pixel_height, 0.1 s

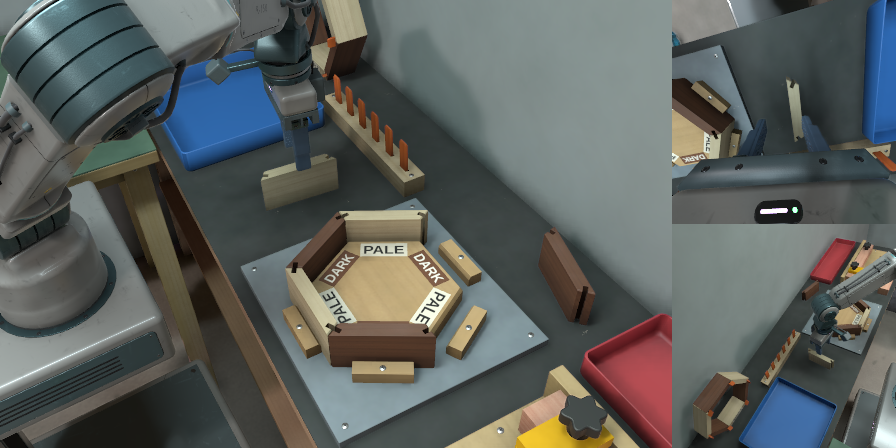R -92 561 767, 0 100 0, -32 0 95, 50. Camera 654, -4 68 73, 100 7 0

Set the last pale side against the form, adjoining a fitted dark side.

R287149082501494500500
